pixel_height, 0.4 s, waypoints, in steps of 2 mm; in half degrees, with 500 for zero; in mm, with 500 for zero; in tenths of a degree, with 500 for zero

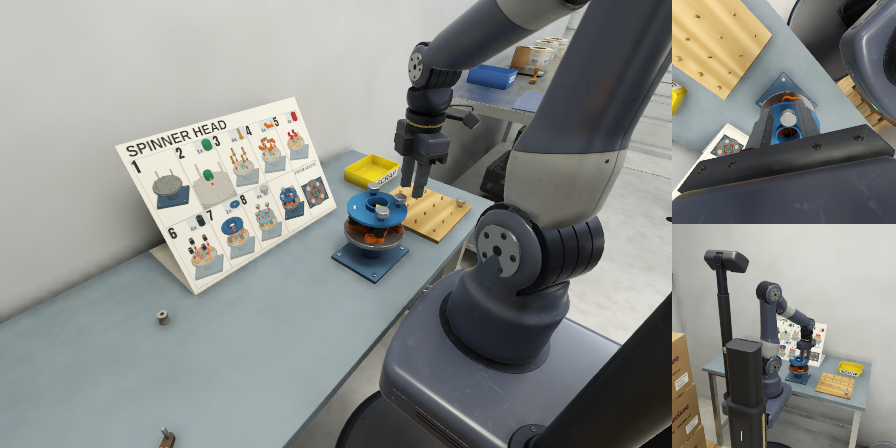R 163 338 587, 0 100 0, 35 0 -94, 34. Base. Camera 1314, 2 60 80, 100 -3 0

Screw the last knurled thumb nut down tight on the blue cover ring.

R434183472501435500500 B500500500
